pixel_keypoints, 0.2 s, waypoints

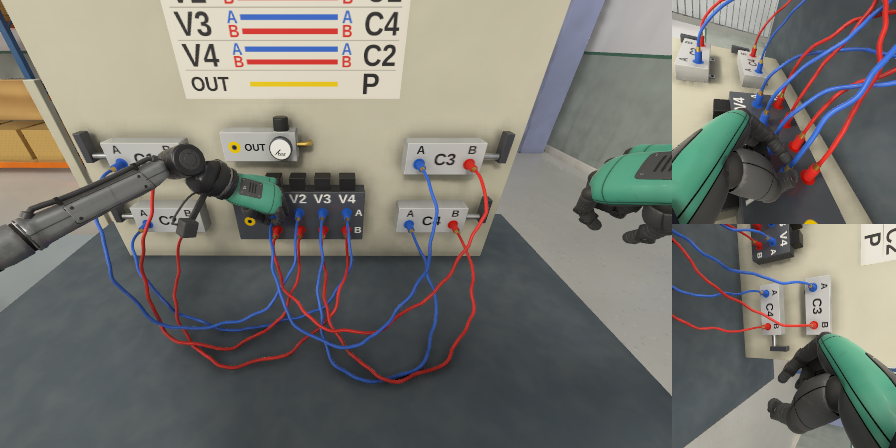R 344 6 352, 49 47 74, -60 -44 67, 11, tips 15 29 124, 15 65 126, 7 43 74, -10 41 66, -22 39 60. L -139 -7 617, 0 39 92, -100 0 0, 0, tips 15 -35 124, 16 -57 125, 6 -44 74, -10 -41 66, -21 -39 60. Base. Head 0 28. Camera 497, 0 -84 -54

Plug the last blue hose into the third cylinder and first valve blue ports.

R804418501788513505761499496t500500500i500500500m500500499r500500500l500500500 L422452510430492508442492508t500501500i500504500m500500499r500500500l500500500 B500500500
